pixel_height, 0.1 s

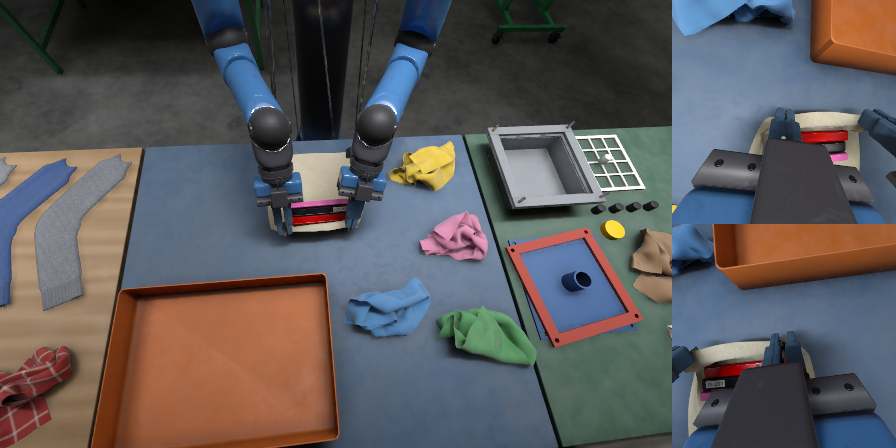R -80 638 256, 7 84 -54, -99 -2 -16, 10. L 71 638 276, -15 82 -55, -99 -15 4, 2. Base. Camera 704, 5 92 39, 100 -6 0

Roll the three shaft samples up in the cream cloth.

R283222071491500499496 L350216070491501499498 B500500500
